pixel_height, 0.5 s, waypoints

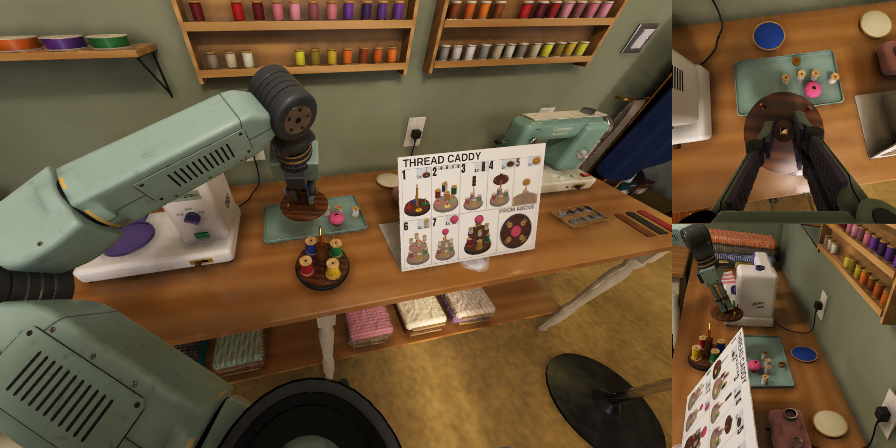R -76 318 444, -3 90 44, 100 0 5, 22. Base. Camera 536, 0 68 73, 100 0 0

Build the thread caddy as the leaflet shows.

R317211205499512499478 B500500500
